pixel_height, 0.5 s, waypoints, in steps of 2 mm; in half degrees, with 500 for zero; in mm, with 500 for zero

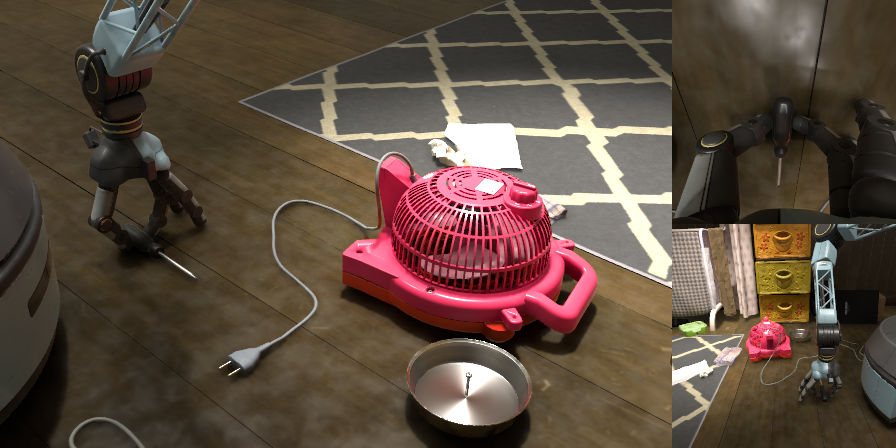R -311 684 1058, 0 100 -1, 68 1 73, 23, tips 0 -26 175, 30 99 175, 0 20 177, -30 99 175. Camera 707, 1 53 85, 100 -1 0

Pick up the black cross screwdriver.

R138203043538504532486t500516494i500500500m500477490r500500500
